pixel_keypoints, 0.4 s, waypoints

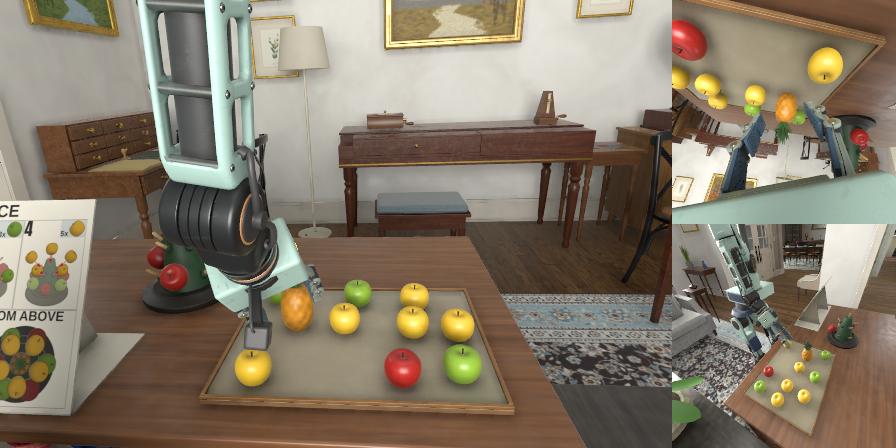R -71 112 597, 11 44 89, -91 40 -9, 70. Base. Camera 417, -5 -94 -33

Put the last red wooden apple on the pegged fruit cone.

R513569489562615459500618506
